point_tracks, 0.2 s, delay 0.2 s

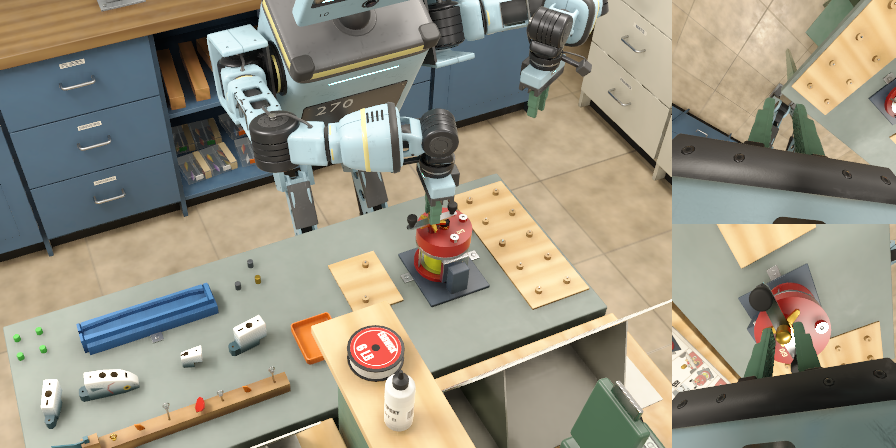R 197 -22 1779, 2 71 71, -20 -69 70, 23. L 444 -257 1937, 2 70 71, -63 56 -53, 23. Base. Camera 1424, -2 -70 -71
0: (435.0, 167.7, 1.694)
1: (434.5, 219.3, 1.764)
2: (428.8, 204.9, 1.794)
10: (543.3, 62.0, 1.852)
11: (530.3, 111.9, 1.926)
12: (540.2, 102.4, 1.949)
base: (0.000, 0.000, 0.000)

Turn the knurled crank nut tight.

0: (435.4, 168.0, 1.693)
1: (441.6, 215.2, 1.772)
2: (421.9, 209.1, 1.785)
10: (543.3, 62.0, 1.852)
11: (530.3, 111.8, 1.926)
12: (540.2, 102.4, 1.949)
